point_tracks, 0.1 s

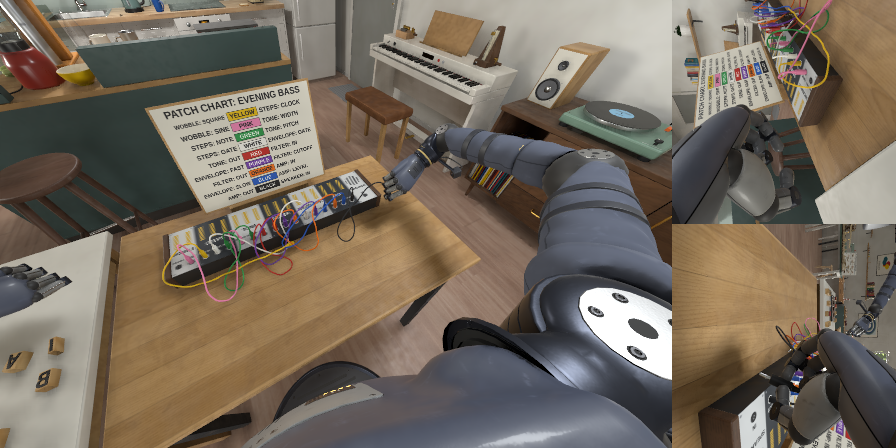R 156 -99 709, -56 27 78, -44 70 -56, 0, tips 18 36 105, 19 56 107, 7 45 63, -10 43 56, -22 42 51. L -579 128 448, -38 -3 93, -84 42 -33, 11, tips 17 -28 106, 17 -65 108, 6 -44 74, -10 -40 66, -22 -40 60. Base. Camera 606, 0 -63 -78
0: (416.2, 175.0, 0.616)
1: (385.1, 189.7, 0.715)
2: (383.1, 193.6, 0.704)
3: (0.018, 0.036, 0.105)
4: (0.019, 0.056, 0.107)
5: (0.007, 0.045, 0.063)
6: (-0.010, 0.043, 0.056)
7: (-0.022, 0.042, 0.051)
10: (-19.3, 310.2, 0.337)
11: (35.9, 291.1, 0.443)
12: (55.7, 283.1, 0.454)
13: (0.017, -0.028, 0.106)
14: (0.017, -0.065, 0.108)
15: (0.006, -0.044, 0.074)
16: (-0.010, -0.040, 0.066)
17: (-0.022, -0.040, 0.060)
base: (0.000, 0.000, 0.000)

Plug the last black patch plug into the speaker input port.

0: (410.5, 180.2, 0.639)
1: (377.1, 185.6, 0.730)
2: (374.5, 189.3, 0.719)
3: (0.020, 0.054, 0.095)
4: (0.023, 0.039, 0.096)
6: (-0.010, 0.042, 0.056)
10: (-19.2, 310.2, 0.337)
11: (35.8, 291.2, 0.443)
12: (55.8, 283.1, 0.454)
13: (0.018, -0.028, 0.107)
